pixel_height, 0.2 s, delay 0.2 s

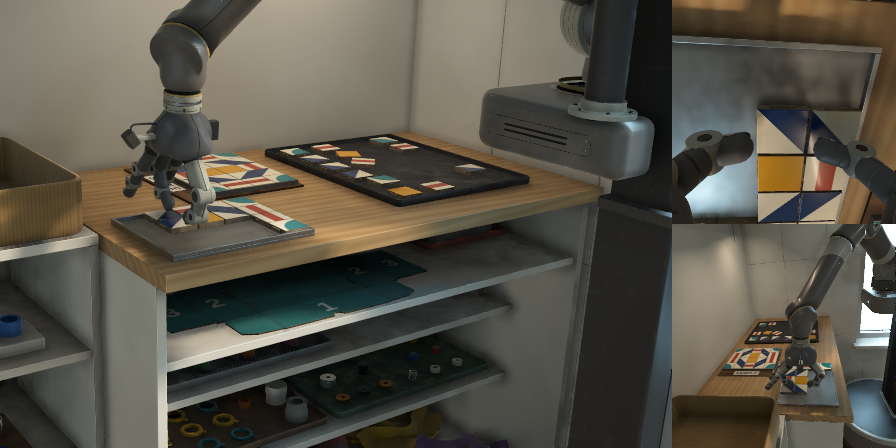R -236 469 1510, -4 100 6, -61 -7 79, 50, tips 0 -38 159, 30 118 163, 0 35 160, -30 117 164. Base. Camera 498, 1 30 95, 100 -4 0

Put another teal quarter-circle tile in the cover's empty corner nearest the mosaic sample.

R204193054499481499499t500500500i500507495m500499500r500510493
